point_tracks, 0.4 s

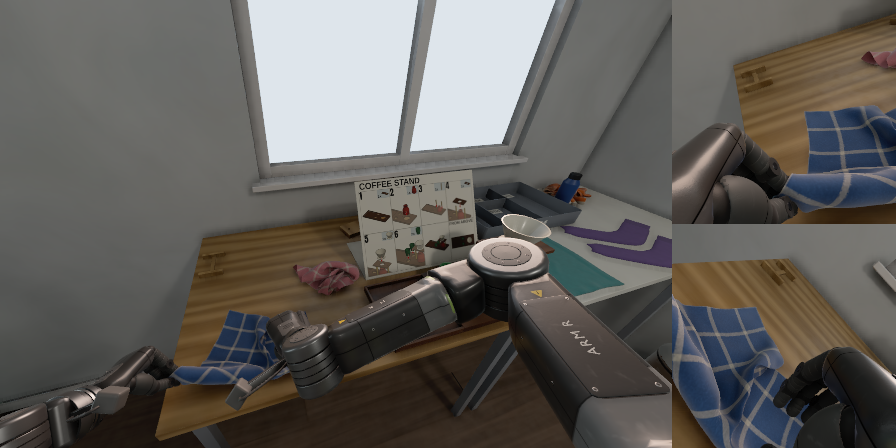R -110 268 532, -6 73 68, -52 -61 60, 32, tips 15 23 125, 21 71 125, 4 71 125, -13 70 122, -28 73 109. L -308 297 480, 35 62 70, 28 64 -71, 0, tips 13 -44 124, 22 -50 125, 3 -49 125, -12 -47 122, -28 -49 109. Base. Camera 1352, 1 -83 -55
0: (278.0, 323.4, 0.450)
1: (288.3, 360.8, 0.516)
2: (278.6, 338.3, 0.548)
3: (0.015, 0.023, 0.125)
4: (0.021, 0.071, 0.125)
5: (0.004, 0.071, 0.125)
6: (-0.013, 0.070, 0.122)
7: (-0.028, 0.073, 0.109)
10: (114.1, 363.4, 0.397)
11: (173.8, 383.5, 0.473)
12: (175.6, 372.2, 0.488)
13: (0.013, -0.044, 0.124)
14: (0.022, -0.050, 0.125)
15: (0.003, -0.049, 0.125)
16: (-0.012, -0.047, 0.122)
17: (-0.028, -0.049, 0.109)
base: (0.000, 0.000, 0.000)

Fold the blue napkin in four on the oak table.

0: (275.7, 314.8, 0.443)
1: (287.1, 354.0, 0.508)
2: (275.6, 332.7, 0.538)
4: (0.021, 0.070, 0.125)
5: (0.004, 0.070, 0.125)
6: (-0.013, 0.071, 0.122)
7: (-0.028, 0.073, 0.110)
10: (114.2, 363.2, 0.397)
11: (173.9, 383.4, 0.473)
12: (175.7, 372.1, 0.488)
13: (0.019, -0.072, 0.110)
14: (0.019, -0.032, 0.117)
15: (0.005, -0.041, 0.121)
16: (-0.012, -0.048, 0.122)
